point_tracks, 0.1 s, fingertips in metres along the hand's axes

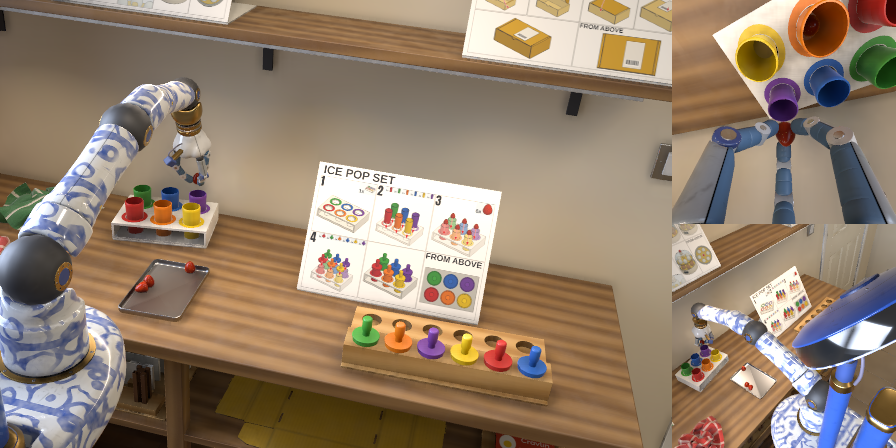R -352 -119 1847, -1 72 69, -56 -58 60, 18, tips 0 -16 146, 16 9 146, -16 9 146. Base. Camera 957, 8 -87 -48
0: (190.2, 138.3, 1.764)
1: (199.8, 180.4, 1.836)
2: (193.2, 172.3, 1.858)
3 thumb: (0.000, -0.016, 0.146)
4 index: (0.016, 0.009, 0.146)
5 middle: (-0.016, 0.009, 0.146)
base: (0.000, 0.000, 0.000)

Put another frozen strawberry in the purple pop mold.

0: (190.1, 138.9, 1.764)
1: (198.5, 179.2, 1.841)
2: (194.4, 174.2, 1.855)
3 thumb: (0.000, -0.011, 0.144)
4 index: (0.010, 0.005, 0.143)
5 middle: (-0.011, 0.007, 0.144)
